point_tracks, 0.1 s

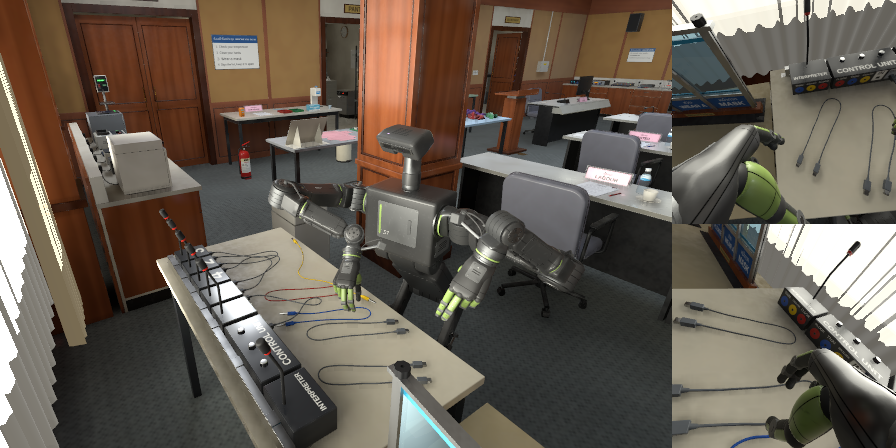R 61 256 1266, 16 93 34, -43 38 -82, 44, tips 15 17 124, 24 77 125, 6 77 125, -10 41 66, -21 39 59. L 293 184 977, -6 60 79, 60 -62 51, 96, tips 15 12 123, 23 -106 124, 6 -106 125, -10 -40 66, -21 -39 60. Base. Camera 1642, 0 -91 -40
0: (348.1, 269.0, 1.225)
1: (357.5, 296.5, 1.292)
2: (349.7, 307.1, 1.240)
3: (0.015, 0.017, 0.124)
4: (0.024, 0.077, 0.125)
5: (0.006, 0.077, 0.125)
6: (-0.010, 0.041, 0.066)
7: (-0.021, 0.039, 0.059)
10: (467.3, 272.2, 0.881)
11: (461.6, 280.3, 1.006)
12: (441.1, 313.2, 0.947)
13: (0.015, 0.012, 0.123)
14: (0.023, -0.106, 0.124)
15: (0.006, -0.106, 0.125)
16: (-0.010, -0.040, 0.066)
17: (-0.021, -0.039, 0.060)
base: (0.000, 0.000, 0.000)

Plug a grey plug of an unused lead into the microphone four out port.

0: (347.8, 269.4, 1.224)
1: (357.2, 296.8, 1.291)
2: (349.4, 307.6, 1.238)
3: (0.015, 0.018, 0.124)
4: (0.024, 0.076, 0.125)
5: (0.007, 0.077, 0.125)
6: (-0.010, 0.041, 0.065)
10: (467.0, 272.8, 0.880)
11: (461.4, 280.9, 1.005)
12: (440.9, 313.9, 0.946)
15: (0.005, -0.106, 0.125)
base: (-0.006, -0.002, 0.022)
